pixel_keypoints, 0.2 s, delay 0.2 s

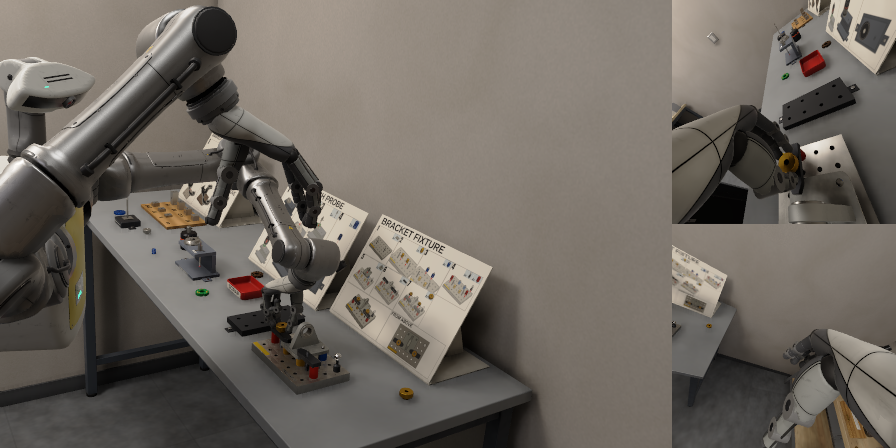R -99 -13 912, -8 95 31, 97 0 24, 104, tips 9 -10 133, 25 112 135, 7 113 135, -11 113 131. L -126 234 1643, -8 95 31, 77 25 -59, 26, tips 15 -28 134, 25 -71 136, 6 -70 135, -11 -46 60. Base. Camera 815, 7 -95 -31

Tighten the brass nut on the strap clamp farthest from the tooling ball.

R428347500t500500500 L449577500457647511435647489t500502500i500497500m500497500r500500502 B500500500
